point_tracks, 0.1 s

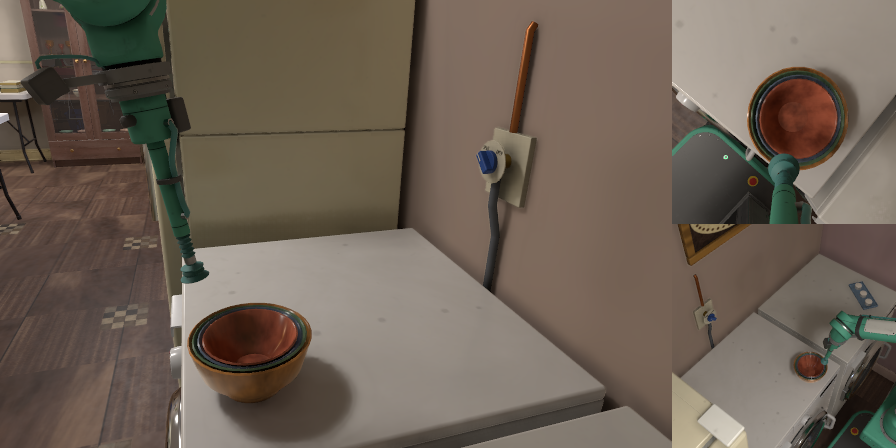R -164 61 536, 16 92 35, 91 0 -40, 40. Camera 424, 3 -93 -37
0: (164.8, 176.9, 0.494)
1: (174.2, 274.6, 0.548)
2: (215.0, 277.0, 0.524)

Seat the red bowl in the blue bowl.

done
